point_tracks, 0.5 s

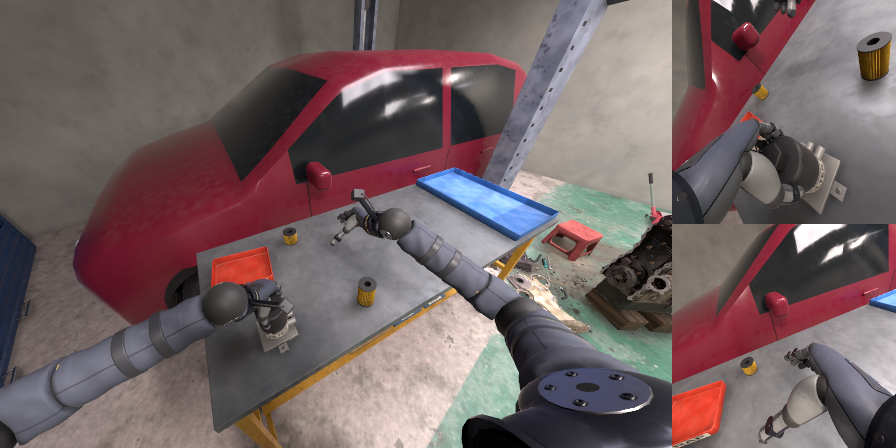R 6 17 686, -70 46 54, 20 -60 77, 96, tips 15 -12 123, 21 106 124, 4 106 125, -13 107 122, -28 104 102. L -173 231 597, 0 79 61, -8 61 -79, 69, tips 16 -7 125, 22 -91 125, 5 -92 125, -12 -85 122, -27 -84 111. Base. Camera 657, 0 -79 -62
0: (367.4, 209.0, 0.621)
1: (333.0, 241.0, 0.641)
2: (340.3, 217.3, 0.731)
3: (0.015, -0.012, 0.123)
4: (0.021, 0.106, 0.124)
5: (0.004, 0.106, 0.125)
6: (-0.013, 0.107, 0.122)
7: (-0.028, 0.104, 0.102)
10: (261.2, 281.3, 0.524)
11: (264.9, 326.0, 0.562)
12: (275.1, 295.3, 0.633)
13: (0.016, -0.007, 0.125)
14: (0.022, -0.091, 0.125)
15: (0.005, -0.092, 0.125)
16: (-0.012, -0.085, 0.122)
17: (-0.027, -0.084, 0.111)
base: (0.000, 0.000, 0.000)

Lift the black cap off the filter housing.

0: (367.2, 209.1, 0.621)
1: (332.8, 241.1, 0.642)
2: (340.2, 217.4, 0.731)
10: (260.9, 280.9, 0.525)
11: (274.4, 324.6, 0.565)
12: (265.8, 295.2, 0.632)
13: (0.016, -0.003, 0.125)
14: (0.022, -0.094, 0.125)
15: (0.004, -0.095, 0.125)
16: (-0.012, -0.089, 0.122)
17: (-0.027, -0.088, 0.110)
